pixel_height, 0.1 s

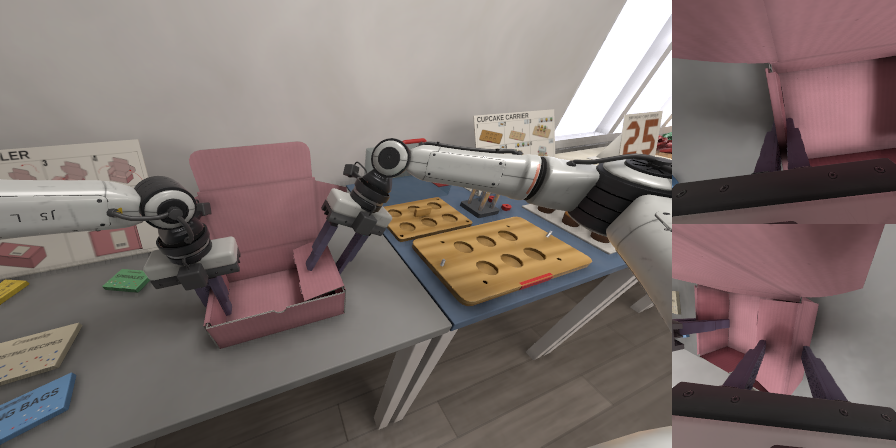R -23 365 340, -46 87 -15, 84 49 26, 60. L -237 420 270, 0 100 1, 96 0 29, 9. Base. Camera 439, 0 60 80, 100 0 0

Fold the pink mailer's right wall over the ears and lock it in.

R323268062506500481492 L222309014499500500491 B500500500
